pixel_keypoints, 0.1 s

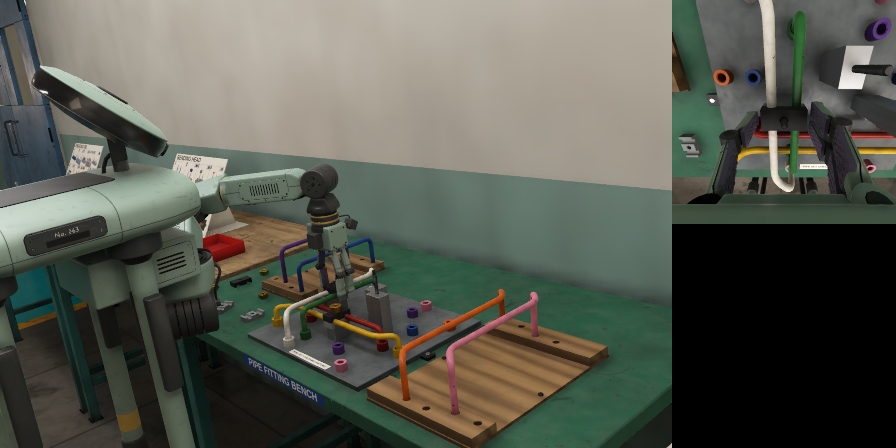R -3 139 1587, 14 95 27, 62 13 -77, 65. Base. Camera 652, -13 -95 -27

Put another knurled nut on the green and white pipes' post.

R489506498
